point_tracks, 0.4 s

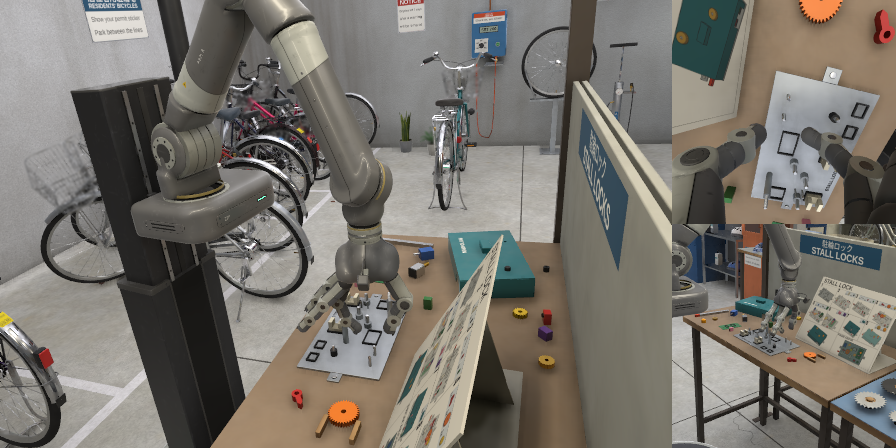R 68 185 908, 10 92 38, -98 2 20, 39, tips 0 -32 176, 30 124 157, 0 30 178, -30 124 157. Base. Camera 599, -10 -92 -38
0: (366.6, 265.1, 0.862)
1: (387.1, 322.4, 0.902)
2: (355.5, 321.8, 0.913)
3: (0.000, -0.032, 0.176)
4: (0.030, 0.124, 0.157)
5: (0.000, 0.030, 0.178)
6: (-0.030, 0.124, 0.157)
base: (0.000, 0.000, 0.000)

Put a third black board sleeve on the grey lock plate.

0: (374.0, 248.3, 0.885)
1: (392.8, 301.4, 0.936)
2: (363.7, 308.3, 0.923)
3: (0.000, -0.033, 0.176)
4: (0.030, 0.125, 0.157)
